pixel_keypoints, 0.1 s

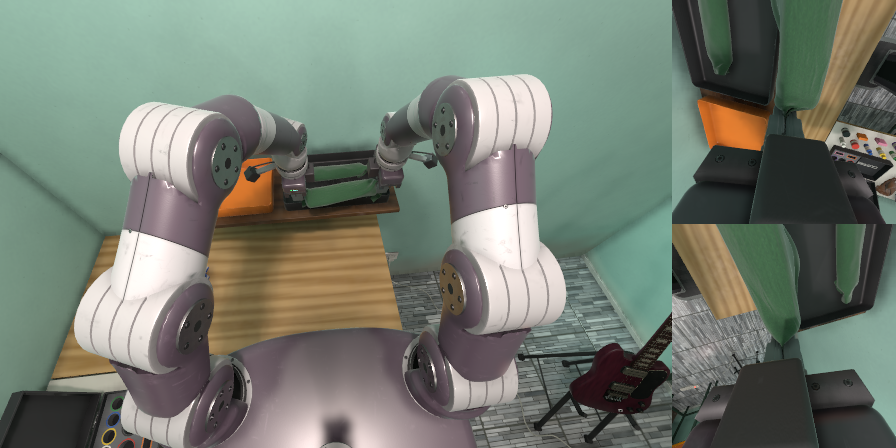R 118 -98 764, -2 36 93, -10 -93 36, 7. L -97 -77 751, -2 38 93, 10 92 -37, 6. Base. Head -6 56. Camera 1841, 0 -56 -83

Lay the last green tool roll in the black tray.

R551395521542435524541425519 L456406522462446526461436520 B500500500 E501500
